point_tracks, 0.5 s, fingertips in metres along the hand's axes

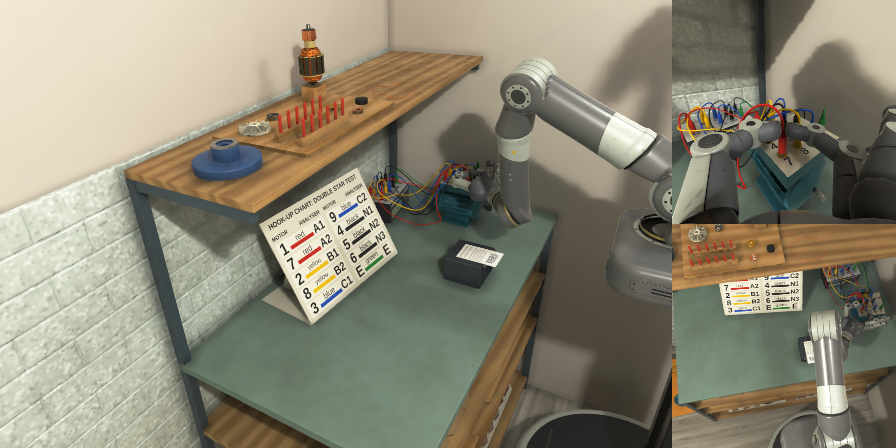R 429 -166 1684, -26 -47 85, 96 -18 20, 3, tips 0 -15 158, 30 124 157, 0 12 160, -30 125 157. Base. Camera 910, -6 -87 -49
0: (485.3, 187.0, 1.583)
1: (463.3, 172.6, 1.682)
2: (469.8, 171.5, 1.687)
3 thumb: (0.000, -0.015, 0.158)
4 index: (0.030, 0.124, 0.157)
5 middle: (0.000, 0.012, 0.160)
6 ring: (-0.030, 0.125, 0.157)
base: (0.000, 0.000, 0.000)

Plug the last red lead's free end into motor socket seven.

0: (485.3, 190.0, 1.587)
1: (463.8, 175.4, 1.687)
2: (469.5, 174.4, 1.691)
3 thumb: (0.000, -0.009, 0.156)
4 index: (0.030, 0.120, 0.160)
5 middle: (0.000, 0.003, 0.157)
6 ring: (-0.030, 0.123, 0.159)
